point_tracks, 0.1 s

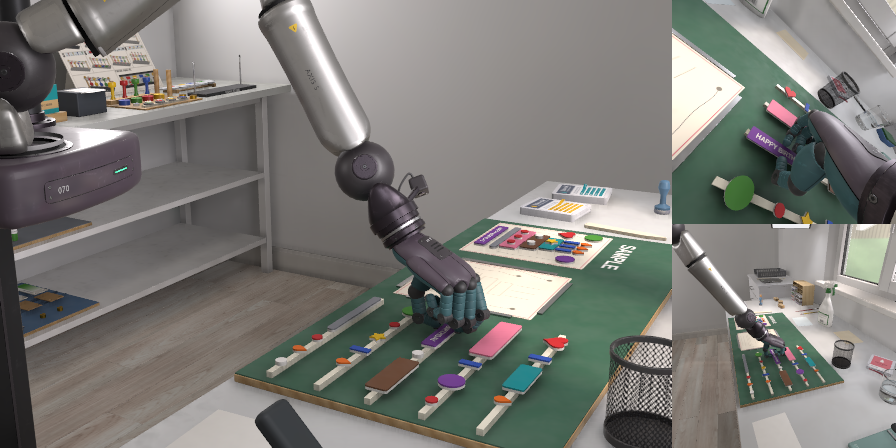R 145 142 1120, 2 96 27, 85 13 -51, 9, tips 17 28 107, 18 60 108, 6 44 74, -10 40 66, -21 39 59. Camera 1216, -1 -96 -28
0: (448.8, 244.1, 1.087)
1: (437.0, 330.8, 1.127)
2: (457.4, 335.1, 1.112)
3: (0.017, 0.028, 0.107)
4: (0.018, 0.060, 0.108)
5: (0.006, 0.044, 0.074)
6: (-0.010, 0.040, 0.066)
7: (-0.021, 0.039, 0.059)

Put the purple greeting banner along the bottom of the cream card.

0: (448.5, 243.5, 1.088)
1: (439.8, 330.8, 1.126)
2: (454.0, 333.8, 1.115)
3: (0.018, 0.032, 0.105)
4: (0.019, 0.058, 0.106)
5: (0.006, 0.044, 0.071)
6: (-0.010, 0.040, 0.063)
7: (-0.020, 0.039, 0.056)
